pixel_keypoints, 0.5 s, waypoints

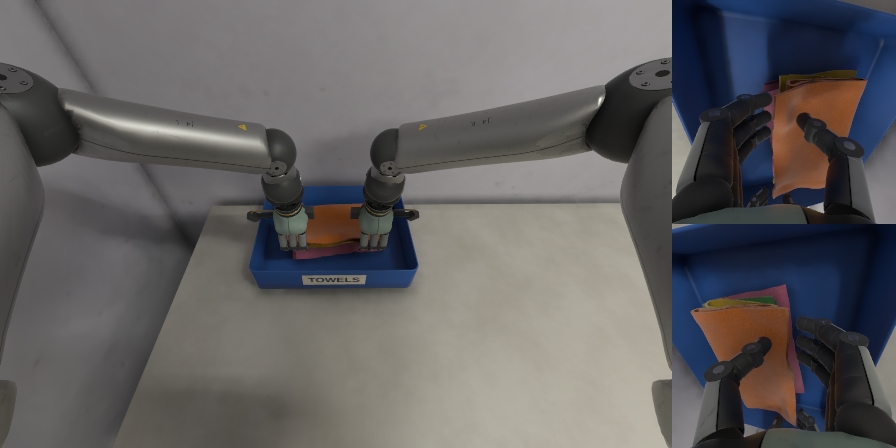R 89 29 724, -1 46 89, 2 89 -46, 28, tips 0 -24 145, 23 22 146, 0 22 146, -23 22 147. L -104 30 724, -1 46 89, -2 -89 46, 29, tips 0 24 145, 23 -22 146, 0 -22 147, -23 -22 147. Base. Head 0 48. Camera 663, 0 -67 -75

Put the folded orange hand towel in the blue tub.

R539476489532501493534535469t500487500i500513500m500513500r500513500 L454476490460500494458535470t500513500i500487500m500487500r500487500 B500500500
